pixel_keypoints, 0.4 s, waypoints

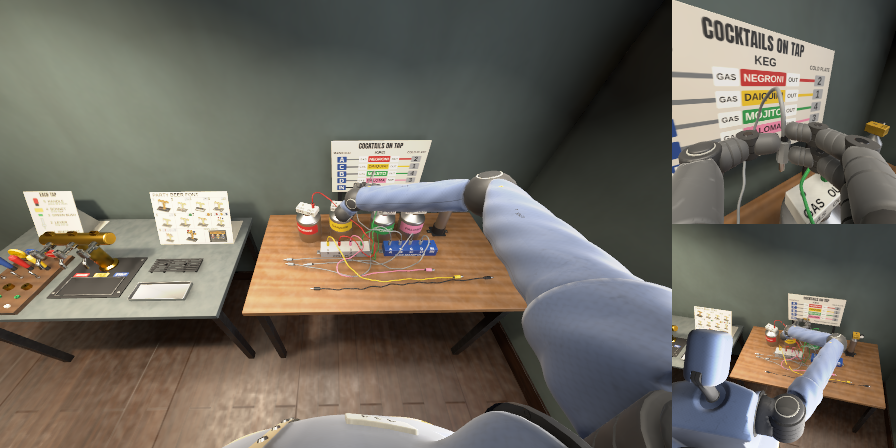R 179 -185 1097, 56 -53 64, 83 39 -40, 5, tips 0 -15 158, 15 10 160, -15 15 160. Base. Camera 971, 0 -72 -70

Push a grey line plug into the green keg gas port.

R518460501530443498532444504t500515491i500485491m500487493 B500500500
